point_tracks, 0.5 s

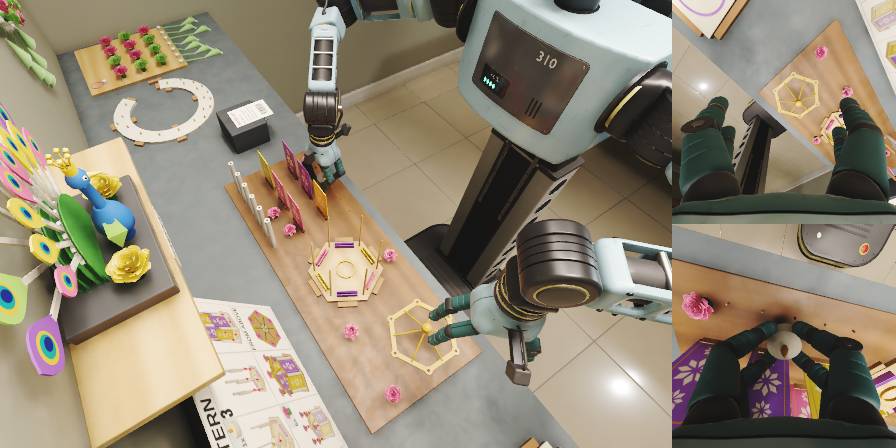R -32 -122 966, 0 56 83, 71 58 -39, 14, tips 19 -14 131, 19 16 130, -19 16 130, -19 -15 131. L 212 162 541, 0 56 83, -98 -15 10, 112, tips 19 66 131, 19 -66 131, -19 -66 131, -19 66 131. Base. Camera 789, 0 -56 -83
0: (321.4, 142.3, 0.866)
1: (318.3, 172.9, 0.972)
2: (327.5, 179.8, 0.959)
3: (0.019, -0.014, 0.131)
4: (0.019, 0.016, 0.130)
5: (-0.019, 0.016, 0.130)
6: (-0.019, -0.015, 0.131)
10: (512.9, 302.4, 0.442)
11: (434.5, 325.7, 0.548)
12: (526.6, 341.5, 0.535)
13: (0.019, 0.066, 0.131)
14: (0.019, -0.066, 0.131)
15: (-0.019, -0.066, 0.131)
16: (-0.019, 0.066, 0.131)
base: (0.000, 0.000, 0.000)

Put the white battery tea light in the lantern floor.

0: (325.5, 126.1, 0.750)
1: (323.0, 164.8, 0.853)
2: (330.3, 168.5, 0.847)
3: (0.018, -0.005, 0.127)
4: (0.019, 0.002, 0.125)
5: (-0.019, 0.001, 0.125)
6: (-0.019, -0.001, 0.125)
10: (513.1, 302.5, 0.442)
11: (434.7, 325.8, 0.548)
12: (526.8, 341.5, 0.535)
